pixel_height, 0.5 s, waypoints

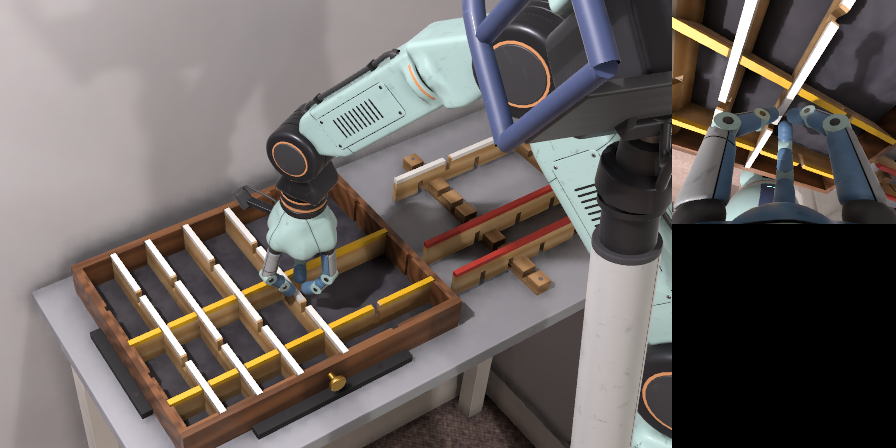R -16 1070 1005, -3 100 2, 85 1 53, 10, tips 0 -16 145, 10 7 144, -9 7 146. Base. Camera 1137, 2 69 72, 100 -3 0

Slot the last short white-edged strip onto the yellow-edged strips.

R321222132522475519510t500498501i505502502m493503501 B500500500
